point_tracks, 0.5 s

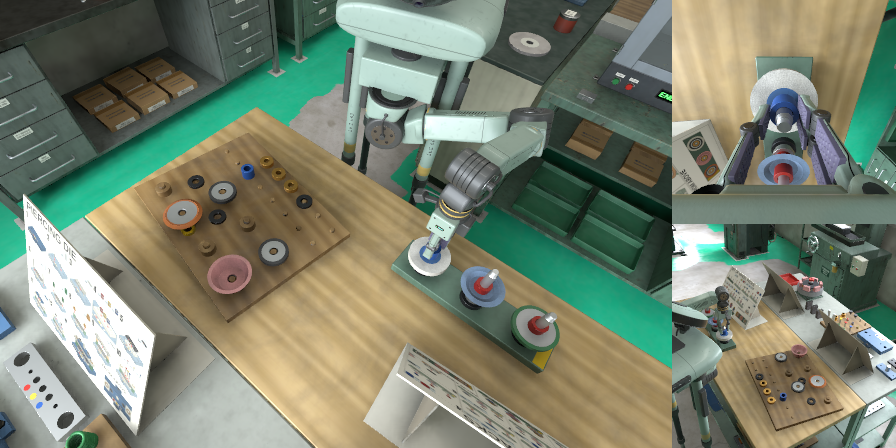R 227 50 839, -5 57 82, 64 -62 46, 34. Base. Camera 835, 5 -57 -82
0: (449.0, 214.3, 0.740)
1: (427.0, 252.4, 0.826)
2: (439.1, 237.2, 0.851)
base: (0.000, 0.000, 0.000)

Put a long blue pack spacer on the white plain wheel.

0: (448.8, 215.2, 0.742)
1: (425.4, 255.0, 0.825)
2: (440.2, 236.1, 0.857)
